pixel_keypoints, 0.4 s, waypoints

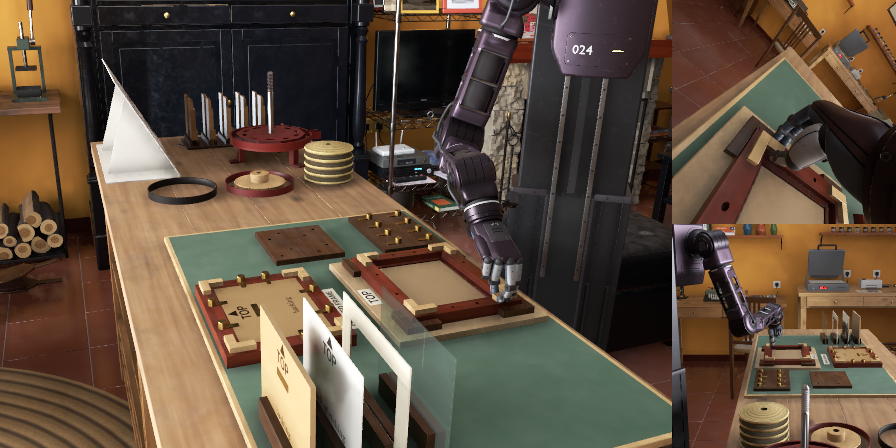R 269 112 1170, -3 95 30, 34 30 -89, 13, tips 12 25 105, 20 50 106, 6 51 106, -8 36 47, -18 35 43. Base. Camera 568, 2 -94 -35

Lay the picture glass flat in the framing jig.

R670496500655593505670608496t500496499i499507499m499507499r500499507l500497505 B500500500
